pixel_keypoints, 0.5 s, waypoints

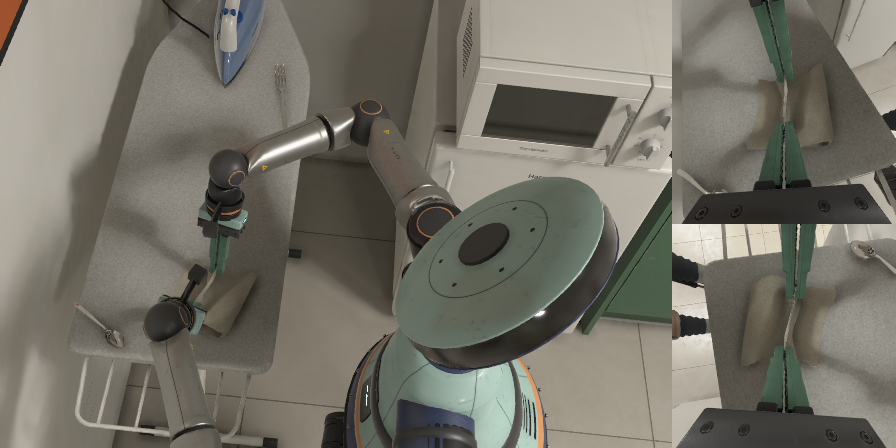R -225 82 1629, -17 78 60, -95 -30 12, 2. L -262 151 1577, 2 -2 100, 93 37 -1, 3. Camera 2326, 7 -56 -82

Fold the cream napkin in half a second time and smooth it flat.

R384490505383565505374562504 L341635504359625504351621504
